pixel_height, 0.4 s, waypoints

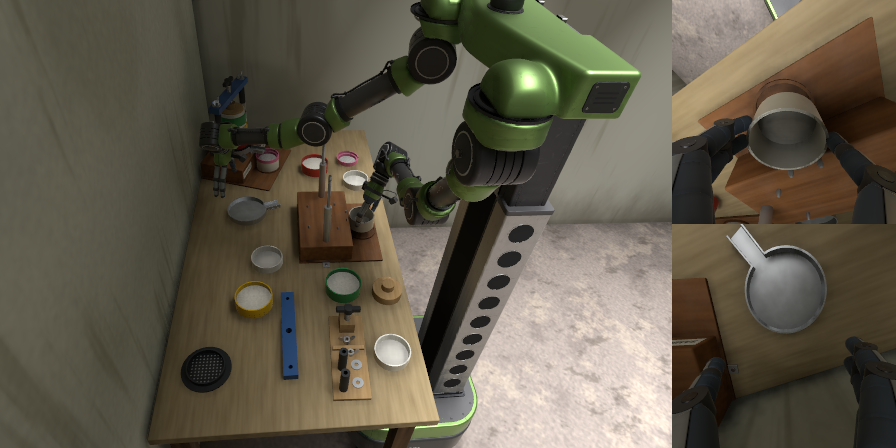R -331 1005 1292, 0 100 0, -18 0 -98, 126, tips 0 -75 146, 12 74 147, -12 74 147. L 164 1046 1191, -15 98 8, -49 0 -87, 80, tips 0 54 146, 12 -41 146, -12 -45 147. Base. Camera 1135, 4 68 73, 100 -6 0

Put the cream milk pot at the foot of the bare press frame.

R226180130 L365216073501500500485t500481500i500515498m500515499 B500500500
